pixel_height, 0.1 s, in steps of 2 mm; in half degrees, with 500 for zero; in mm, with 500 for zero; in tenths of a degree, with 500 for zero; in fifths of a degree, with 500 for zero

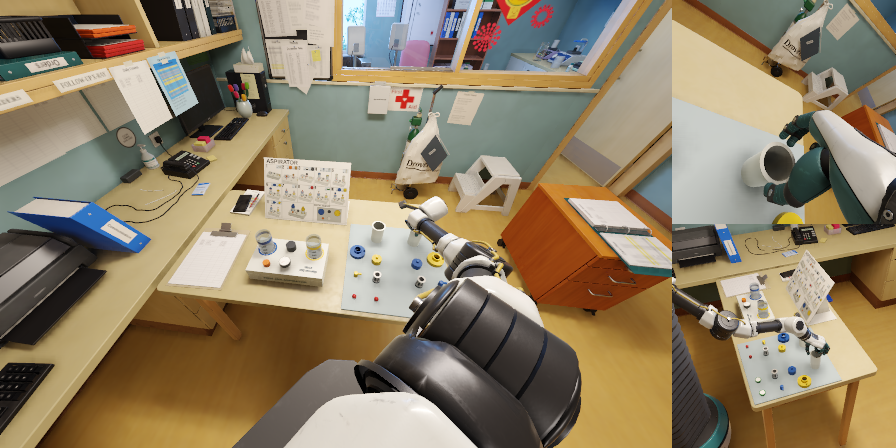R 349 693 664, -1 100 0, 38 0 93, 61, tips 15 9 124, 24 87 126, 6 84 126, -10 40 66, -21 39 60. Base. Head -43 45. Camera 1561, 0 71 70, 100 0 0

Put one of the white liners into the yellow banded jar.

R417228430500500500493t500504500i500497500m500495500l500500500 B500500500
